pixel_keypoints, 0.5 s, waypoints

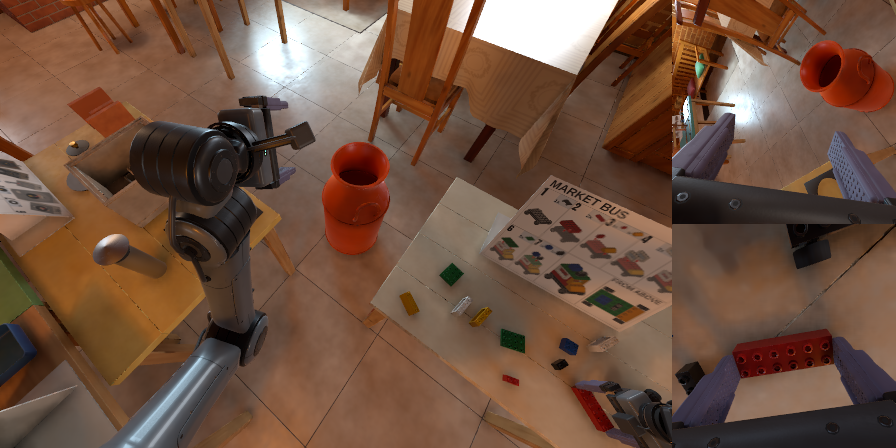R 657 460 629, 0 44 90, 31 85 -42, 94. L -91 -141 424, 23 -41 88, 5 91 41, 94. Base. Camera 799, 0 -44 -90

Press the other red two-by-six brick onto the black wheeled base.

R814791501746740496775808507 L405389500 B500500500
